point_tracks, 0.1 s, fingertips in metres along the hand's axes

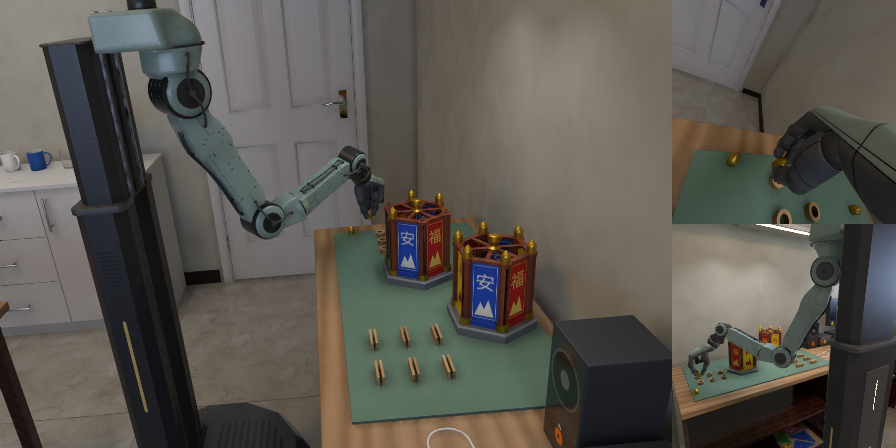R 110 -41 1864, 9 90 42, 46 -42 78, 12, tips 20 40 148, 31 71 150, 8 72 149, -13 51 68. Base. Camera 774, -7 -92 -38
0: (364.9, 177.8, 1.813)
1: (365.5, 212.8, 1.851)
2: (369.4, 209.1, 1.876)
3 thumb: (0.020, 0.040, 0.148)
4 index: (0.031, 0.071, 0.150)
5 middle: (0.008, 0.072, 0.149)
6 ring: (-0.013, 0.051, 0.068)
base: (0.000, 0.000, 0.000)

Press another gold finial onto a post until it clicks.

0: (368.8, 169.9, 1.769)
1: (369.6, 205.3, 1.812)
2: (372.6, 203.0, 1.827)
3 thumb: (0.023, 0.068, 0.138)
4 index: (0.028, 0.056, 0.144)
5 middle: (0.007, 0.059, 0.143)
base: (0.000, 0.000, 0.001)
